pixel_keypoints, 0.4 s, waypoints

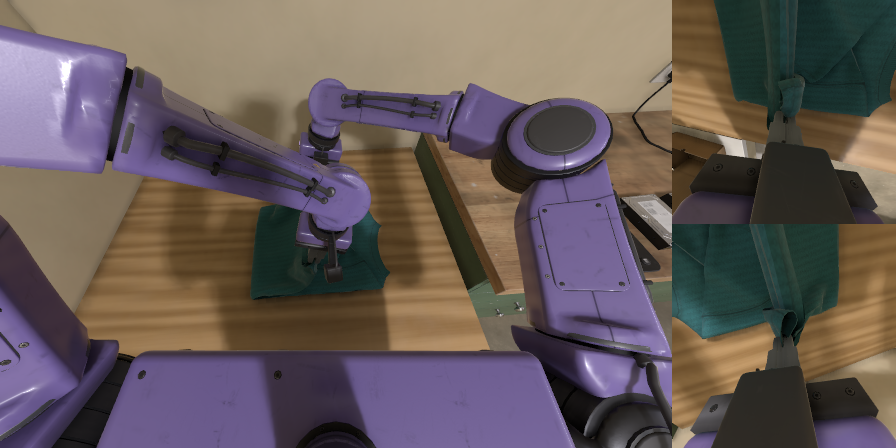R -61 -121 601, -25 52 82, -97 -9 -24, 3. L -46 68 487, -24 52 82, 97 18 17, 4. Base. Head 0 58. Camera 608, 0 -53 -85

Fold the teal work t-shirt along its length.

R472377499468433496463431499 L479502501475546498467544499 B498500483
